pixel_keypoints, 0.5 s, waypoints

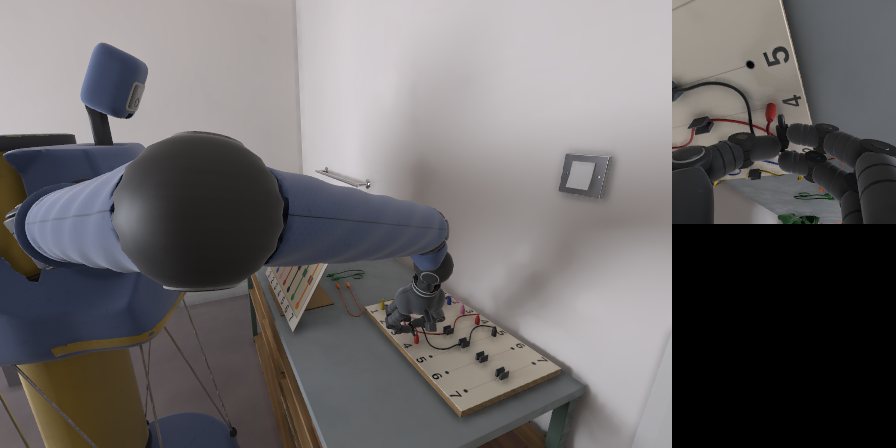R 193 263 823, -1 69 72, -100 2 -3, 1, tips 0 -15 159, 15 12 160, -15 5 160. Base. Camera 566, -1 -96 -29

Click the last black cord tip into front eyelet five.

R608646454586665474582667469t500502499i500498499m500499499 B500500500
